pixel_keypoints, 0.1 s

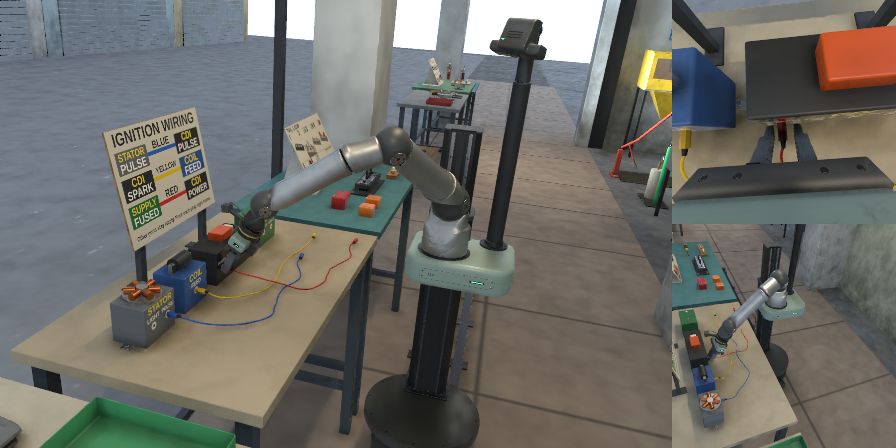R -299 116 1572, -51 74 43, 29 -33 90, 27. Camera 1585, 6 -93 -36

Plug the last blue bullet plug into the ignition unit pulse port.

R411512499
